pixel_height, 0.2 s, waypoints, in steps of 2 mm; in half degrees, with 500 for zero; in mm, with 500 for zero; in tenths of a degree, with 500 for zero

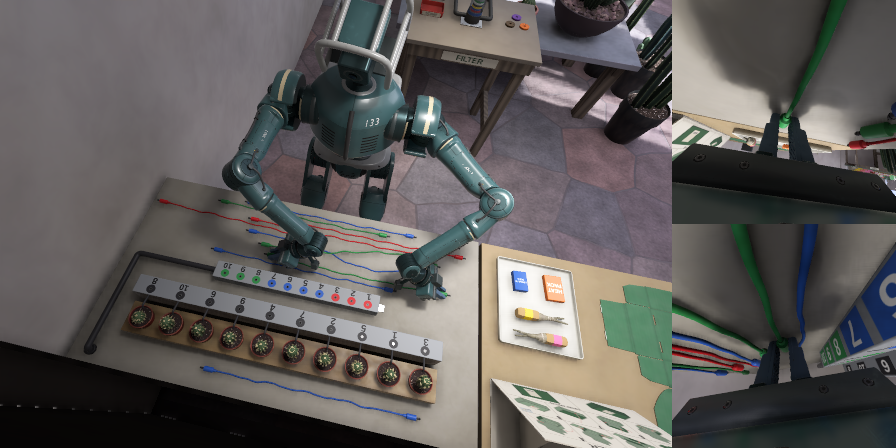R -151 1104 499, -70 70 14, -20 -1 -98, 13. L 415 1104 375, 69 70 -15, 20 1 98, 13. Base. Camera 1919, 5 87 49, 100 -6 0

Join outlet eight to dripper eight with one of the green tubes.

R271251418497502495487 L441290418500499506487 B500500500
